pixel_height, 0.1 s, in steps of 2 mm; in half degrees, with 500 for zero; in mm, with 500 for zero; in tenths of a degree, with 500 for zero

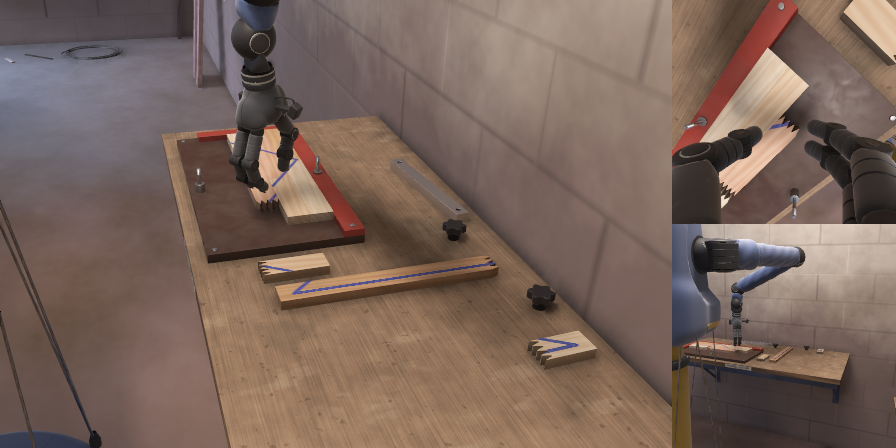R -116 553 1227, 7 99 10, -58 12 -81, 56, tips 0 -40 176, 15 39 178, -15 39 178. Base. Camera 1475, 1 48 88, 100 -2 0

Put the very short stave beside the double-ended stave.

R279182462495467502501t500500500i500500500m500500500 B500500500
